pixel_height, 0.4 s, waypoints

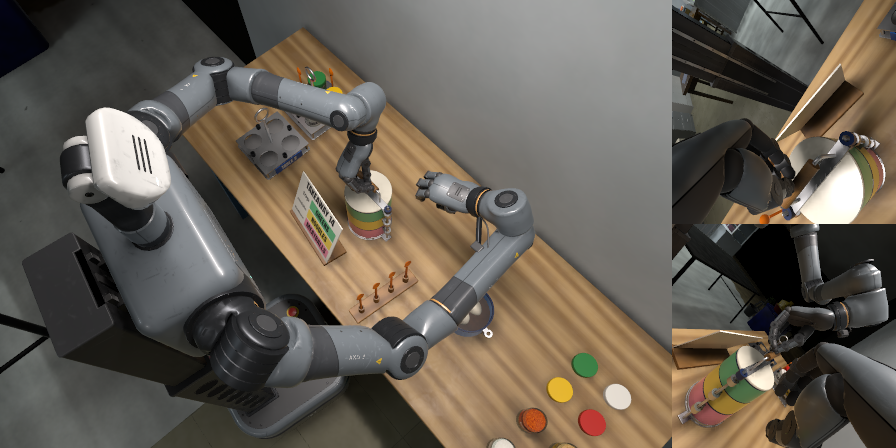R 136 1034 511, -17 92 35, -82 -33 46, 27, tips 16 25 124, 25 68 124, 6 68 124, -14 68 121. L -17 1049 580, 43 90 -10, 77 -30 56, 0, tips 17 -45 122, 25 -58 123, 6 -49 124, -13 -50 121. Camera 1297, -8 91 40, 100 8 0

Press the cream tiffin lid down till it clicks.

R433199262500500500501t500500500i500500500m500499500r500500500 L365182233499500502501t501499500i500501499m500501500r500500500
